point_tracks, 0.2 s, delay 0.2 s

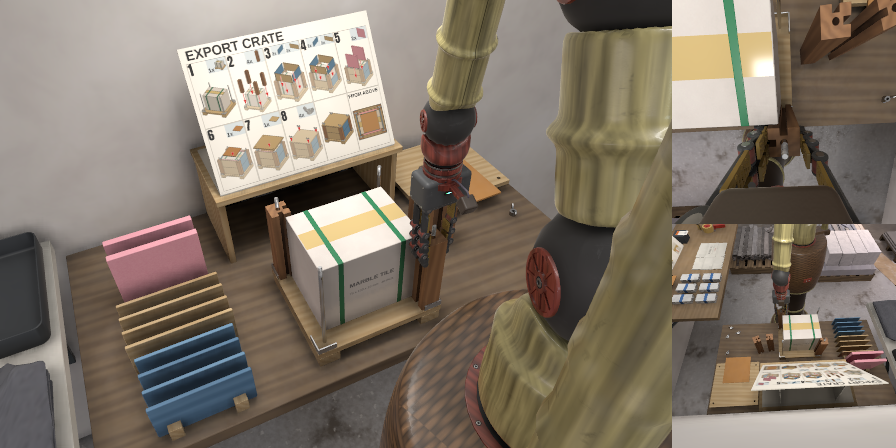R 181 44 1021, 3 74 67, 90 -31 30, 39. Base. Camera 917, -3 -74 -67
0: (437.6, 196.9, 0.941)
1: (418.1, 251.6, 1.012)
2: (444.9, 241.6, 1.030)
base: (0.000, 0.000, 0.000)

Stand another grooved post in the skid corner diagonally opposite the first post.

0: (437.4, 197.5, 0.941)
1: (415.0, 253.4, 1.010)
2: (447.7, 241.1, 1.032)
